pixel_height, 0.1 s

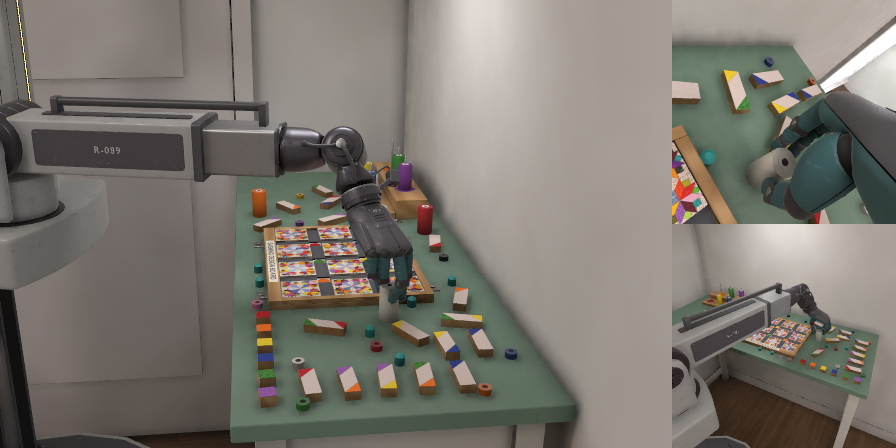R 86 506 1112, 0 100 0, 53 0 -85, 26, tips 15 26 122, 24 67 123, 6 67 123, -8 31 78, -18 32 70. Base. Camera 557, 0 34 94, 100 0 0

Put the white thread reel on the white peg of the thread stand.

R389289051500500500483t501513496i499494499m500495498r500499497l502499496 B500500500
